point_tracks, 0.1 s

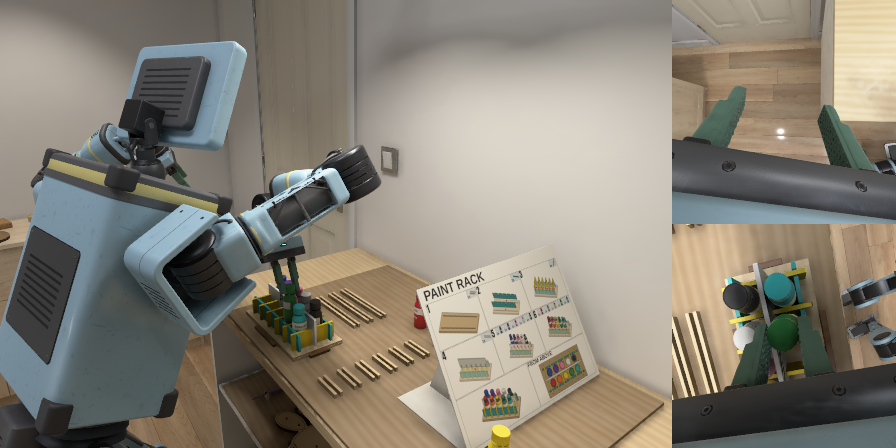R -116 158 1152, 23 97 -5, -84 17 -52, 27. L -485 -140 1482, 39 64 66, 38 54 -75, 70. Base. Camera 651, -1 -95 -30
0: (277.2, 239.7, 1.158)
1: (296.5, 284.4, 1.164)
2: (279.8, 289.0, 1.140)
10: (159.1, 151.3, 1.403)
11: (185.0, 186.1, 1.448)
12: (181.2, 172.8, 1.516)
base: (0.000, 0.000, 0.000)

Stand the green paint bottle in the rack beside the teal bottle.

0: (277.5, 245.5, 1.163)
1: (292.0, 291.3, 1.162)
2: (284.9, 293.4, 1.151)
10: (159.1, 151.4, 1.403)
11: (185.0, 186.2, 1.448)
12: (181.2, 172.9, 1.516)
